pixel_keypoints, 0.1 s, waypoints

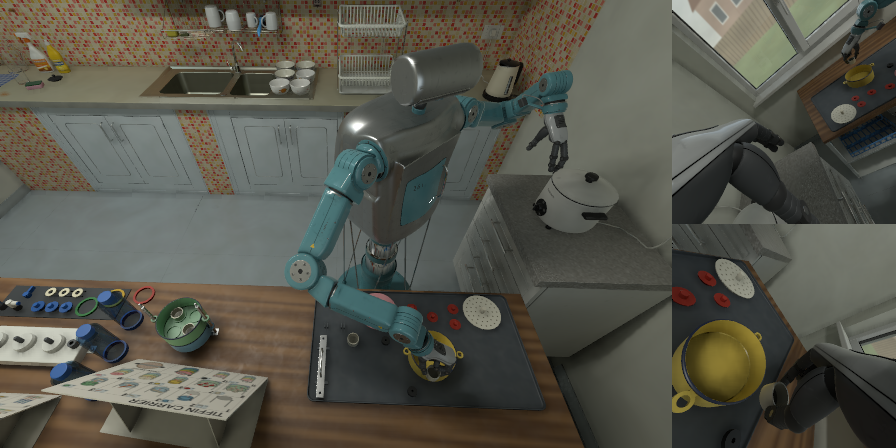R 266 401 818, -2 84 54, 100 6 -6, 17, tips 15 24 124, 16 69 125, 7 44 65. L 673 -218 988, 0 67 74, -22 -72 65, 96, tips 15 12 123, 21 -106 124, 4 -106 125. Base. Camera 991, 0 -67 -74

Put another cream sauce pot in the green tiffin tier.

R587662536575702533583704534t501511497i501488497m500501498 L722350500691385500714415500 B500500500
